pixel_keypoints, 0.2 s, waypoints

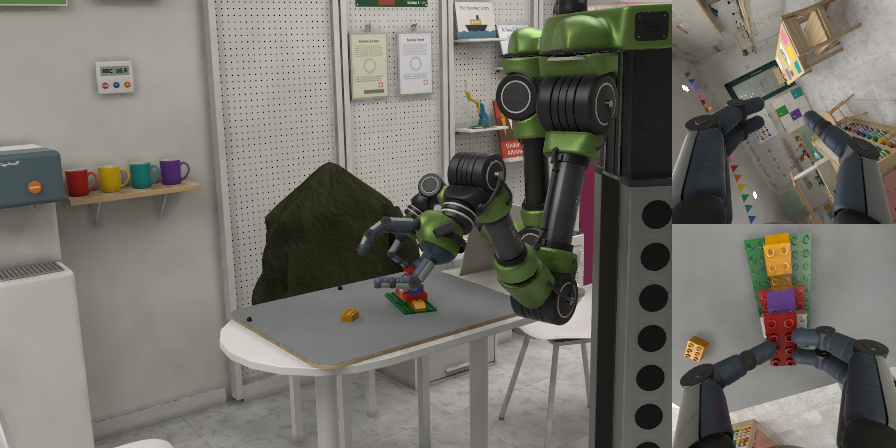R 214 126 2177, 3 98 20, 97 -8 21, 15, tips 0 -16 129, 12 16 131, -12 15 131. L 62 63 1217, -91 38 -19, 41 88 -22, 43, tips 0 30 145, 12 -29 146, -12 -29 146. Base. Camera 1422, -4 -98 -20

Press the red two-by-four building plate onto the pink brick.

R573504500571565501577565500t500504498i500498499m500499500 L603515500547586499528530500t500500500i500500500m500500500 B500500500
